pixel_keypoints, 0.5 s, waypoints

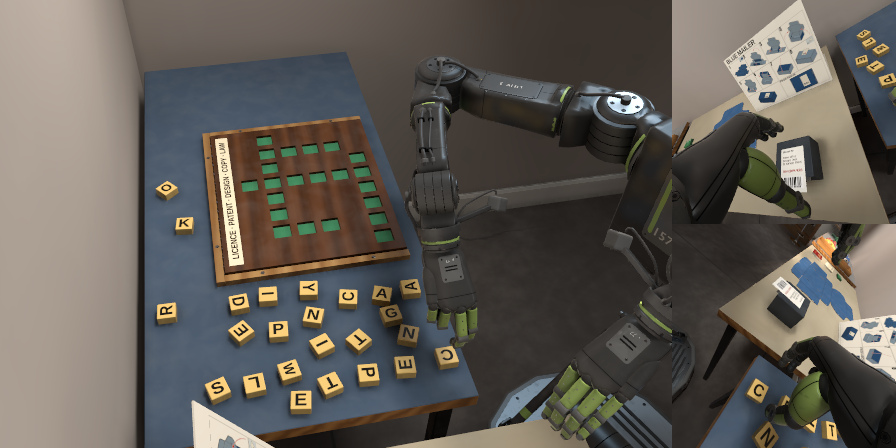R 190 160 1125, -1 70 71, 24 69 -68, 54, tips 15 12 124, 24 82 125, 6 81 125, -10 40 66, -21 39 60. L 326 223 900, -1 71 71, 85 -37 38, 96, tips 15 12 123, 21 -106 124, 4 -106 125, -13 -107 122, -28 -104 102. Base. Camera 1016, 0 -70 -71

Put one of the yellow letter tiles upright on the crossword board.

R617633558602668554615726553t500500500i500500500m500500500r500500500l500500500 L772672500
